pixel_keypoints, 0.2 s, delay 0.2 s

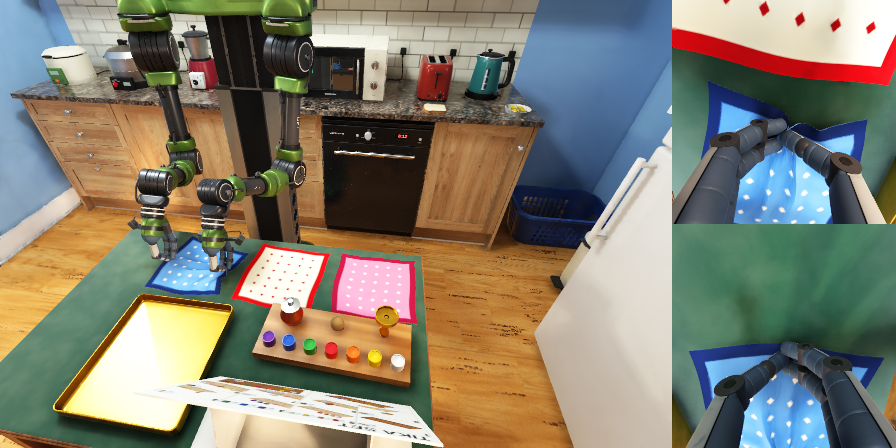R -521 100 1015, 0 78 63, 15 -62 77, 0, tips 0 -4 145, 12 5 147, -12 4 147. L -337 130 983, 1 77 64, -15 63 -76, 0, tips 0 4 141, 12 -6 144, -12 -8 144. Base. Camera 1534, 0 -78 -63

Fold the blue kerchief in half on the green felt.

R319504502t500525483i500477488m500478488 L378518500t500484491i500513494m500515493 B500500500
